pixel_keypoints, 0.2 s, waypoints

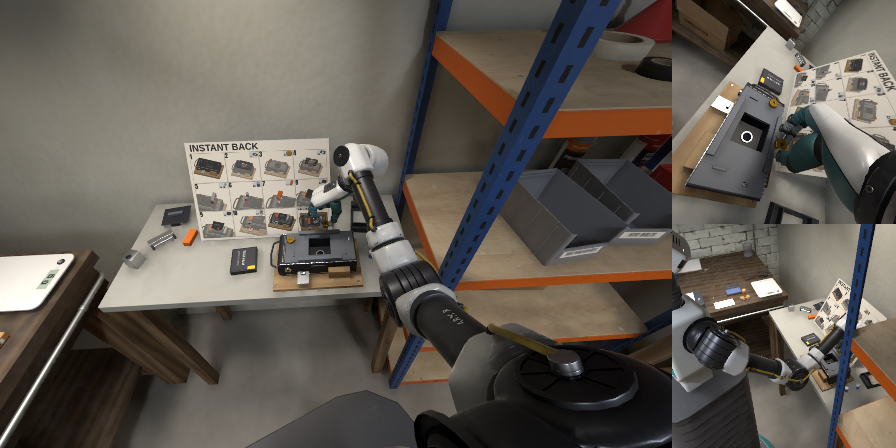R -28 -4 788, 0 69 72, -100 -5 5, 12, tips 14 34 124, 23 61 125, 6 61 125, -10 43 56, -22 42 51. Base. Head -26 46. Camera 1537, 0 -69 -72

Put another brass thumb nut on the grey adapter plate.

R489448501494497501486497500t502525490i498486495m500486494r501499500l501499500 B500500500
